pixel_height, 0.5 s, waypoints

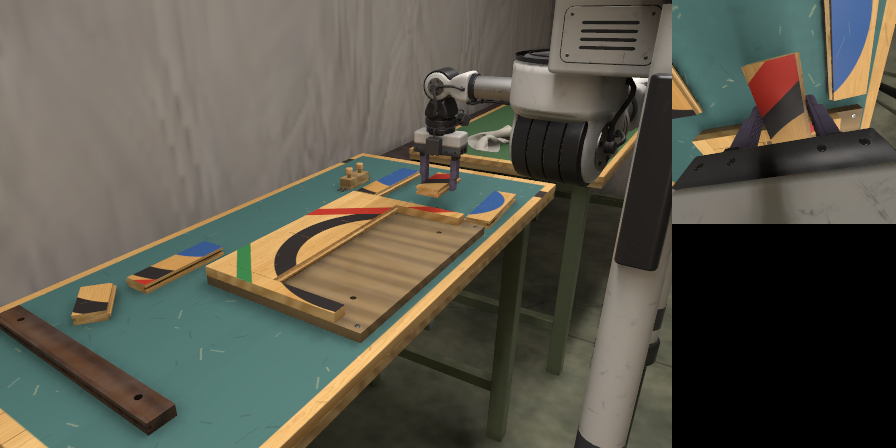R 226 412 1208, 1 100 0, 83 0 -56, 59. Base. Camera 488, -1 39 92, 100 3 0

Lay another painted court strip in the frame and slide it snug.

R438181076500500500490 B484590501
